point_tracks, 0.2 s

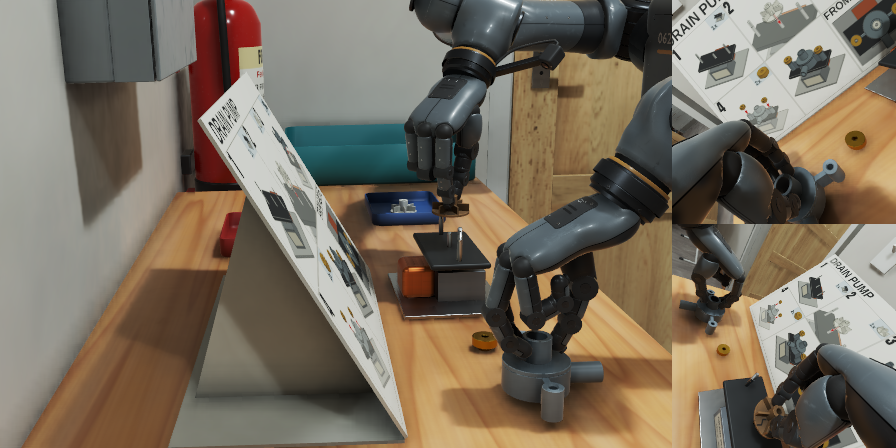R 132 -38 926, 1 96 27, -67 21 -71, 1, tips 15 33 123, 24 57 125, 6 43 69, -13 40 60. L 179 100 697, 1 96 27, 100 -2 5, 18, tips 17 -30 123, 25 -65 124, 6 -64 124, -14 -43 56. Camera 341, -2 -96 -27
0: (450.0, 87.8, 0.894)
1: (452.6, 189.3, 0.933)
2: (442.3, 192.5, 0.918)
3: (0.015, 0.033, 0.123)
4: (0.024, 0.057, 0.125)
5: (0.006, 0.043, 0.069)
6: (-0.013, 0.040, 0.060)
10: (546.6, 204.3, 0.664)
11: (558.8, 335.2, 0.698)
12: (516.7, 336.5, 0.696)
13: (0.017, -0.030, 0.123)
14: (0.025, -0.065, 0.124)
15: (0.006, -0.064, 0.124)
16: (-0.014, -0.043, 0.056)

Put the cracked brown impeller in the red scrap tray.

0: (440.3, 71.7, 0.930)
1: (443.5, 170.2, 0.969)
2: (433.0, 172.7, 0.956)
3: (0.018, 0.043, 0.120)
4: (0.023, 0.046, 0.121)
5: (0.006, 0.043, 0.066)
6: (-0.013, 0.041, 0.058)
10: (546.7, 204.0, 0.664)
11: (550.6, 335.2, 0.697)
12: (525.2, 336.0, 0.696)
13: (0.019, -0.046, 0.118)
14: (0.024, -0.056, 0.122)
15: (0.006, -0.057, 0.122)
16: (-0.013, -0.043, 0.056)
